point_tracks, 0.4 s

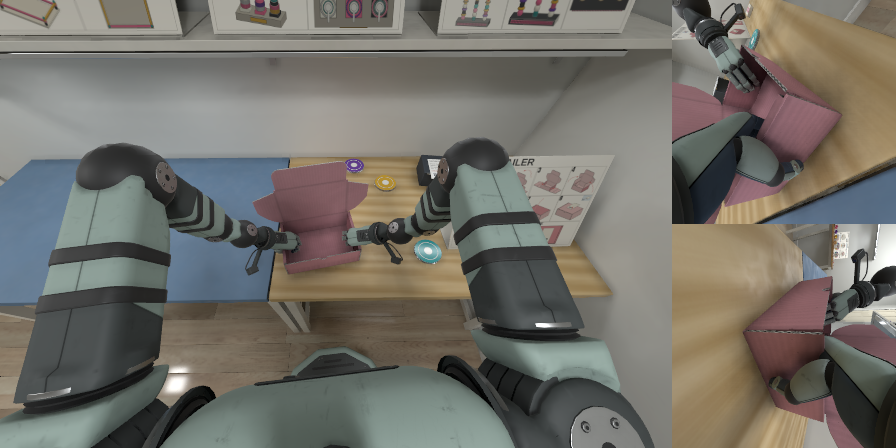R 60 53 757, -9 6 99, -99 11 -10, 3, tips 12 33 103, 20 48 104, 4 50 104, -10 51 101. L -156 88 733, -12 39 91, -96 17 -20, 18, tips 12 -24 104, 17 -54 104, 3 -55 104, -10 -56 101. Base. Head -6 55. Camera 674, 0 -57 -82
0: (359.9, 239.0, 0.637)
1: (356.0, 238.2, 0.758)
2: (349.3, 239.0, 0.756)
3: (0.012, 0.033, 0.103)
4: (0.020, 0.048, 0.104)
5: (0.004, 0.050, 0.104)
6: (-0.010, 0.051, 0.101)
10: (284.2, 237.7, 0.623)
11: (281.4, 251.0, 0.729)
12: (293.1, 248.7, 0.737)
13: (0.012, -0.024, 0.104)
14: (0.017, -0.054, 0.104)
15: (0.003, -0.055, 0.104)
16: (-0.010, -0.056, 0.101)
base: (0.000, 0.000, 0.000)
head: (-0.103, 0.961)

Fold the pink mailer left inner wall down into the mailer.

0: (360.3, 240.9, 0.645)
1: (355.8, 239.5, 0.765)
2: (350.1, 240.2, 0.763)
3: (0.018, 0.067, 0.081)
4: (0.017, 0.031, 0.095)
5: (0.004, 0.041, 0.100)
6: (-0.010, 0.048, 0.100)
10: (285.7, 237.9, 0.625)
11: (279.5, 251.2, 0.729)
12: (296.3, 247.9, 0.741)
13: (0.013, -0.015, 0.105)
14: (0.018, -0.061, 0.105)
15: (0.003, -0.061, 0.105)
16: (-0.010, -0.062, 0.102)
